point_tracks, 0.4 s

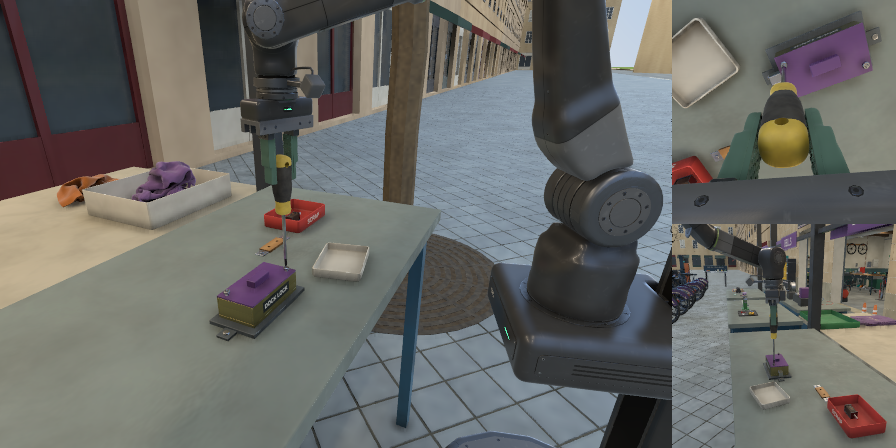R -92 -83 655, -1 92 39, -67 28 -69, 31. Base. Camera 404, 0 -93 -38
0: (276.5, 97.8, 0.608)
1: (291.2, 170.1, 0.673)
2: (267.6, 176.1, 0.638)
base: (0.000, 0.000, 0.000)

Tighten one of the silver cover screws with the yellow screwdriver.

0: (276.2, 97.6, 0.608)
1: (278.6, 171.6, 0.662)
2: (279.3, 174.7, 0.644)
